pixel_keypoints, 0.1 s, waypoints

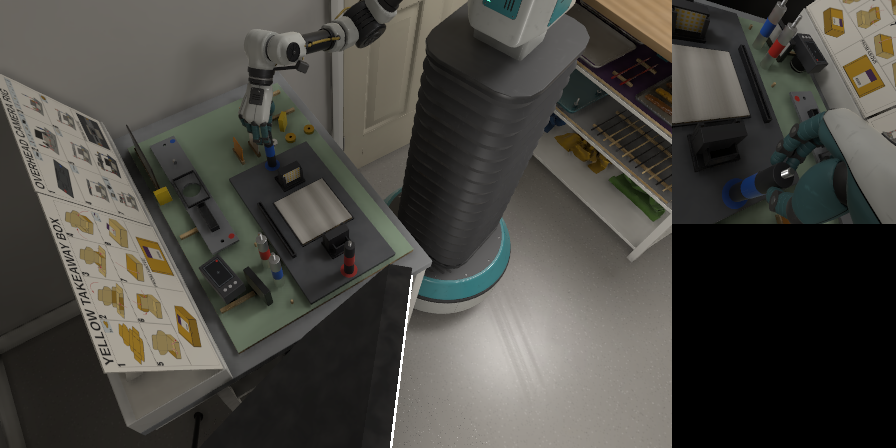R -180 -232 1318, 2 52 85, -23 83 -50, 18, tips 14 31 124, 24 64 125, 6 63 124, -9 40 62, -21 39 56. Base. Camera 1948, -1 -53 -85

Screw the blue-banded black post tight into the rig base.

R425316500434363495427369504t503510497i499494499m500494498r499500496l500501497 B500500500
